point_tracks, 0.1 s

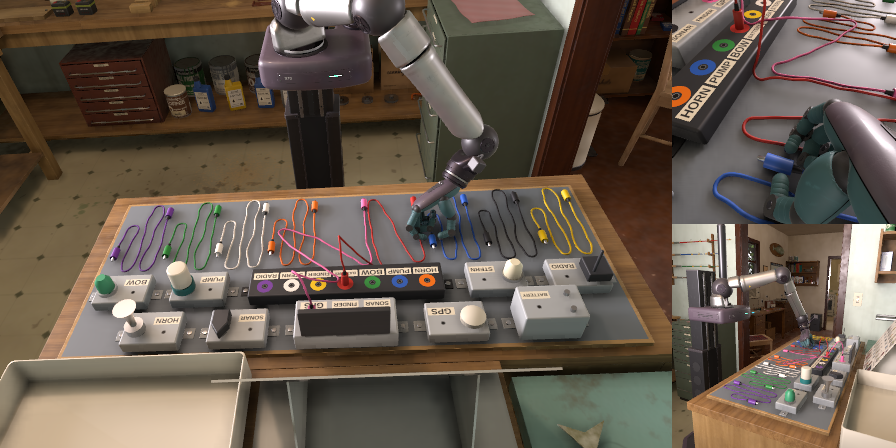R 213 39 1104, 9 98 19, -99 8 9, 12, tips 17 28 106, 18 66 107, 6 44 75, -10 40 66, -22 39 60. Base. Camera 1708, -6 -73 -68
0: (428.4, 186.5, 1.082)
1: (438.9, 239.9, 1.102)
2: (424.3, 241.0, 1.105)
3: (0.017, 0.028, 0.106)
4: (0.018, 0.066, 0.107)
5: (0.006, 0.044, 0.075)
6: (-0.010, 0.040, 0.066)
7: (-0.022, 0.039, 0.060)
base: (0.000, 0.000, 0.000)

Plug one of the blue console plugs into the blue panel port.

0: (428.1, 188.4, 1.086)
1: (438.4, 241.5, 1.107)
2: (423.8, 242.6, 1.110)
3: (0.017, 0.027, 0.106)
5: (0.006, 0.043, 0.074)
7: (-0.021, 0.039, 0.060)
